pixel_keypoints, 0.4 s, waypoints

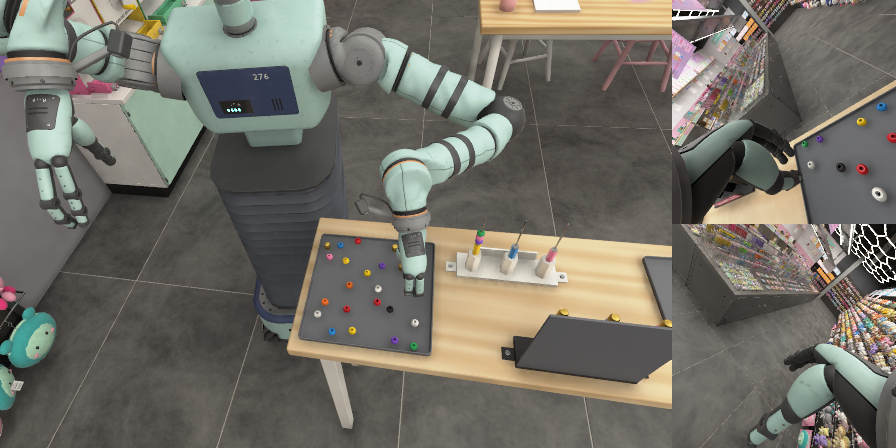R -291 -44 505, 9 62 78, -3 79 -62, 81, tips 13 -10 103, 18 89 104, 3 90 105. L 134 107 772, 10 61 78, -16 -77 62, 18, tips 13 -24 104, 20 -54 105, 6 -55 106. Base. Camera 1592, -9 -62 -78

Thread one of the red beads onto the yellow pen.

R193319500 L539551585538589574542614576t499500500m500500500
